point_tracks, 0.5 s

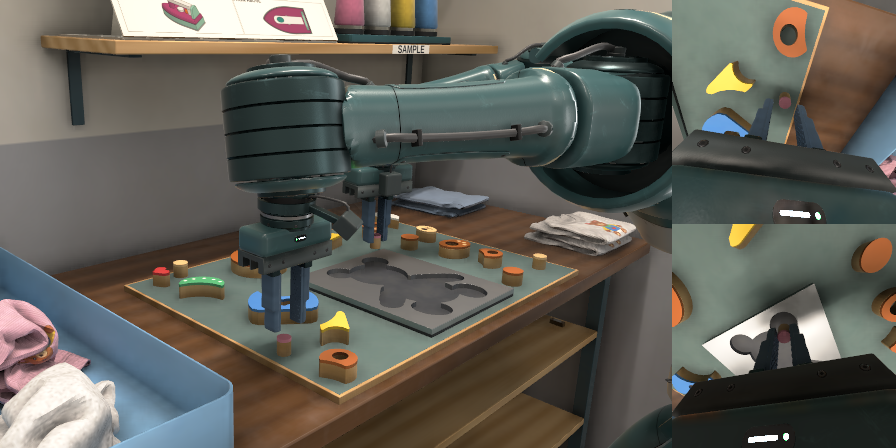R 67 17 1143, -3 96 28, 85 -12 51, 17. L -62 114 828, -3 96 27, -70 17 -70, 31. Base. Camera 401, 3 -96 -28
0: (377.8, 164.0, 1.110)
1: (365.2, 234.6, 1.134)
2: (383.1, 231.8, 1.153)
10: (285.8, 221.7, 0.795)
11: (268.8, 320.8, 0.810)
12: (299.5, 309.8, 0.845)
base: (0.000, 0.000, 0.000)

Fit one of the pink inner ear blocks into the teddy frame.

0: (377.5, 178.7, 1.116)
1: (365.7, 248.5, 1.140)
2: (382.1, 245.8, 1.158)
10: (283.5, 237.8, 0.799)
11: (266.9, 335.9, 0.815)
12: (297.6, 324.0, 0.850)
